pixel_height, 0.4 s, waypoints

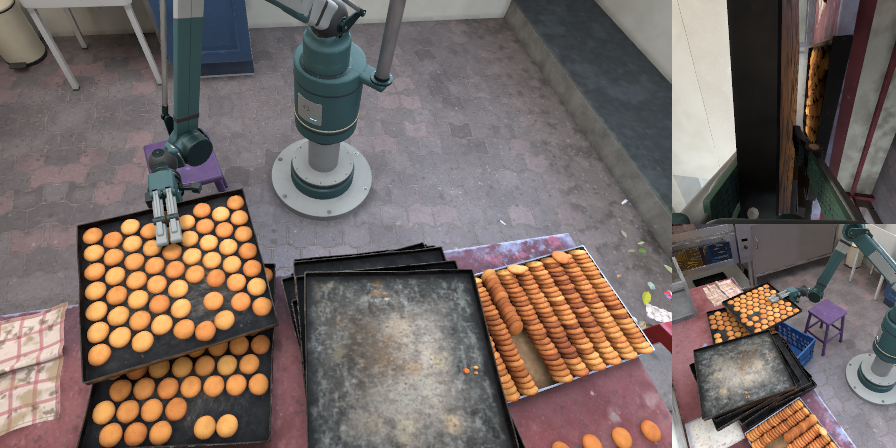R -360 908 474, 32 -12 -94, 4 99 -11, 28. Camera 991, 6 86 51, 100 -7 0

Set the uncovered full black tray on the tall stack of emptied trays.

R170239088492501498494
